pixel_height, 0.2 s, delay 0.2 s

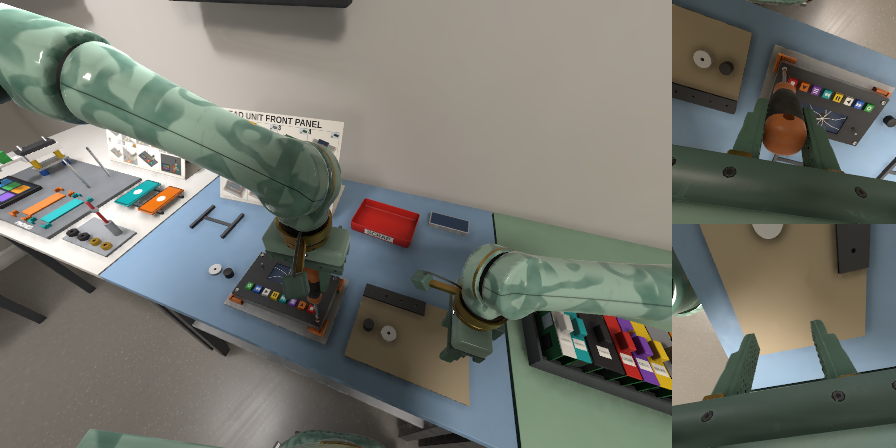R 209 472 156, 0 100 -1, 35 1 94, 52. L -39 359 213, 0 100 1, -97 0 26, 31. Base. Camera 569, 0 72 69, 100 0 0

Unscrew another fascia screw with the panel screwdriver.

R447338096500500500500 L312281206499452499469 B500500500
